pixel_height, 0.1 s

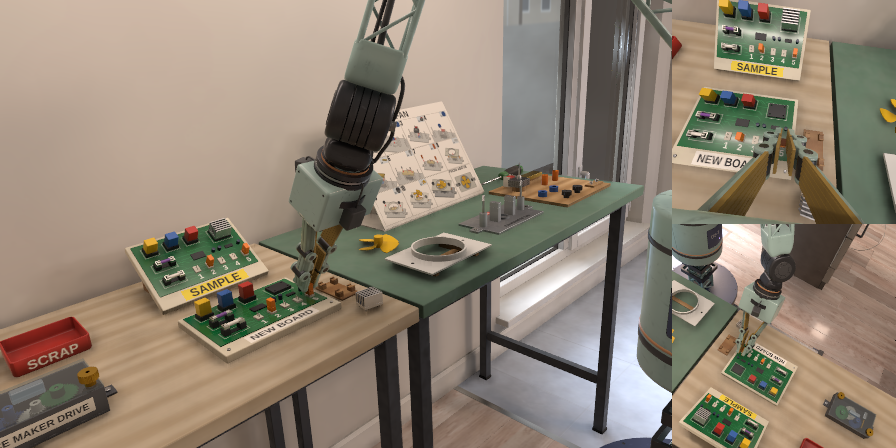R -86 391 897, -33 87 36, 75 1 66, 9. Base. Camera 446, -3 31 95, 100 8 0

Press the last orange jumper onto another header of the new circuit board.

R306275056499501497499 B500500500
